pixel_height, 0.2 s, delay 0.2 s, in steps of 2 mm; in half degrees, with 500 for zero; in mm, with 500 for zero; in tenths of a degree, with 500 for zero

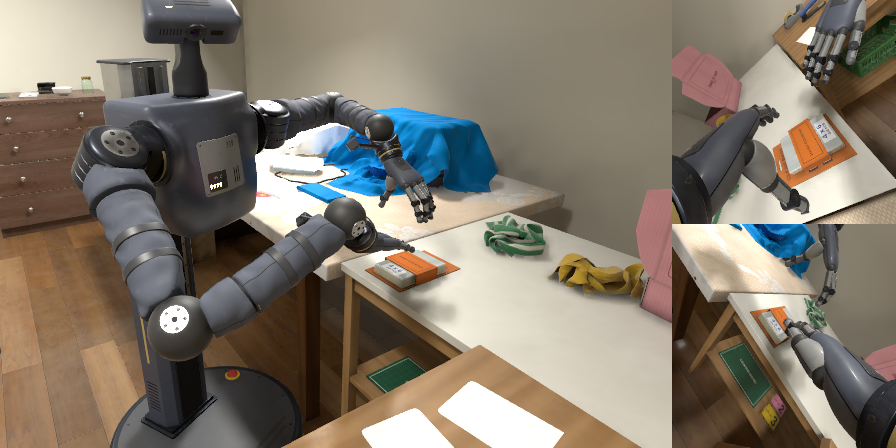R 90 472 858, 16 98 8, 48 -15 87, 30, tips 55 103 75, 27 143 97, 4 153 101, -17 145 97, -40 123 85. L 168 416 1094, 3 100 -4, -58 5 82, 96, tips 15 25 115, 21 -119 116, 4 -120 117, -13 -120 114, -27 -114 95. Base. Camera 1310, 1 38 93, 100 -2 0

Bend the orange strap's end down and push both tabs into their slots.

done
